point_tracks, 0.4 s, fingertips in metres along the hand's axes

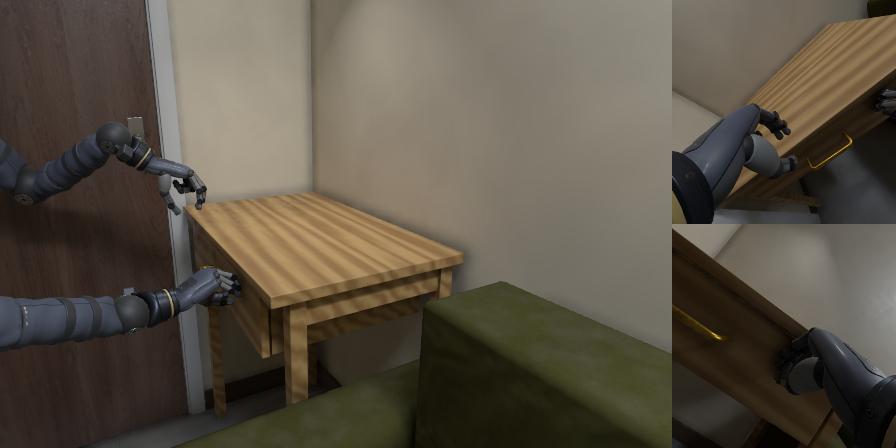R -232 160 983, 60 44 67, 45 -88 17, 5, tips 15 37 124, 24 57 126, 6 56 125, -10 40 66, -21 39 60. L -365 -43 1090, 19 92 35, -90 30 -30, 35, tips 15 -22 124, 24 -72 126, 6 -72 125, -10 -40 66, -22 -39 60. Base. Camera 1144, 0 -96 -28
0: (185.6, 275.8, 0.903)
1: (227.7, 300.3, 0.981)
2: (233.2, 290.1, 0.985)
3 thumb: (0.015, 0.037, 0.124)
4 index: (0.024, 0.057, 0.126)
5 middle: (0.006, 0.056, 0.125)
6 ring: (-0.010, 0.040, 0.066)
7 little: (-0.021, 0.039, 0.060)
10: (170.8, 158.4, 1.048)
11: (175.0, 208.9, 1.082)
12: (197.4, 202.5, 1.099)
13 thumb: (0.015, -0.022, 0.124)
14 index: (0.024, -0.072, 0.126)
15 middle: (0.006, -0.072, 0.125)
16 ring: (-0.010, -0.040, 0.066)
17 little: (-0.022, -0.039, 0.060)
base: (0.000, 0.000, 0.000)

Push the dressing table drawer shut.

0: (166.5, 270.9, 0.881)
1: (207.9, 301.0, 0.957)
2: (217.1, 285.7, 0.964)
3 thumb: (0.015, 0.034, 0.124)
4 index: (0.024, 0.060, 0.125)
5 middle: (0.007, 0.077, 0.130)
10: (171.7, 158.9, 1.049)
11: (175.6, 209.4, 1.083)
12: (198.2, 202.9, 1.100)
14 index: (0.023, -0.072, 0.126)
17 little: (-0.021, -0.039, 0.060)
base: (0.000, 0.000, 0.001)
